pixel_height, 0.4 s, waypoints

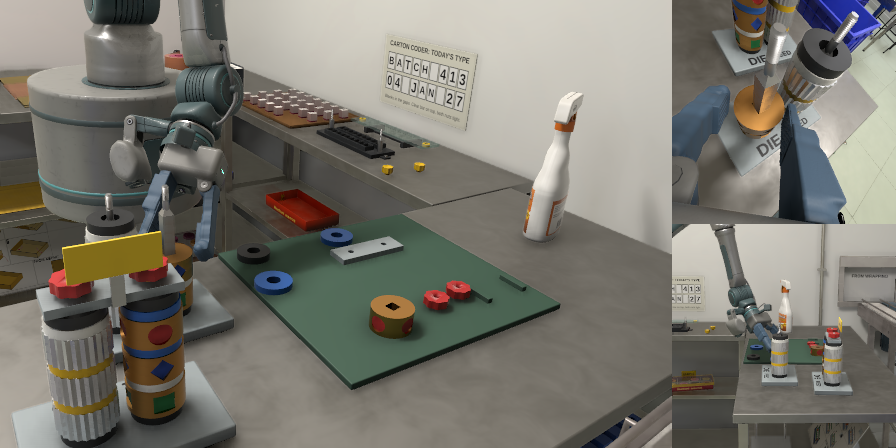R -220 368 729, -19 67 -72, -98 -7 20, 64. Camera 477, 3 41 91, 100 -7 0

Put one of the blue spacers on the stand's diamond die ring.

R192205132516494498500
